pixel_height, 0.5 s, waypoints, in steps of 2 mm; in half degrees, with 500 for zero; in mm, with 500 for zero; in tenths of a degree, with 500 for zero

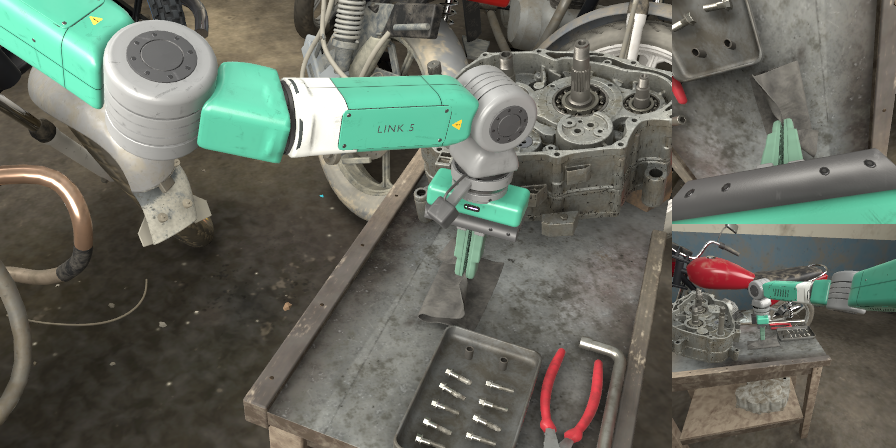R 167 603 699, -1 100 1, -91 -1 42, 3. Base. Camera 1307, 0 61 79, 100 0 0

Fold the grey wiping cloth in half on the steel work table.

R475282340499499499501 B500500500
